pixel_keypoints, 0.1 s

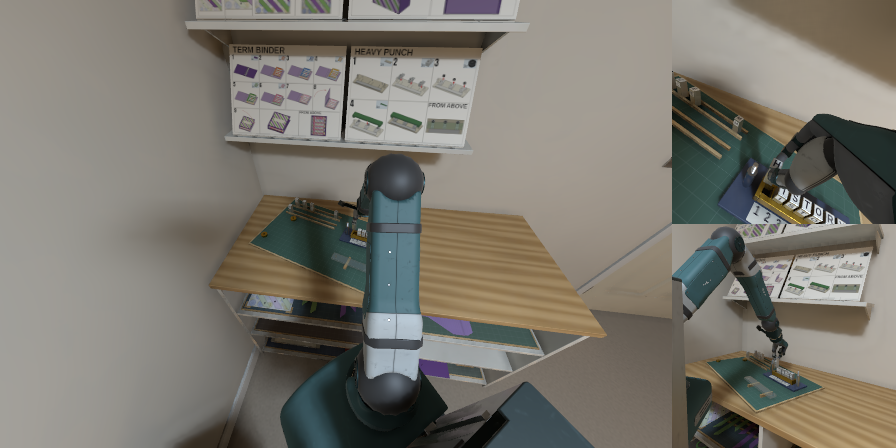R 83 -17 973, -27 62 74, 39 -63 67, 4, tips 16 33 124, 16 59 125, 6 45 62. Base. Head -30 43. Camera 770, 0 -73 -69

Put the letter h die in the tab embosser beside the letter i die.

R530469497519498501520496492t501510497i502491497m500500500 B500500500
